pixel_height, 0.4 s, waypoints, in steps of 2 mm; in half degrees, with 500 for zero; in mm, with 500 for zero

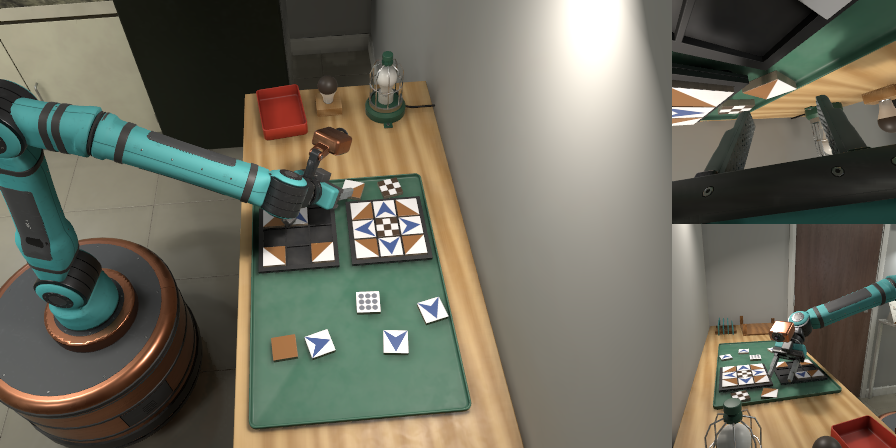R -32 1016 888, 46 63 63, -81 0 58, 62. Camera 1935, -3 80 61, 100 3 0

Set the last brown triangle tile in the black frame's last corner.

R352181451499460500500
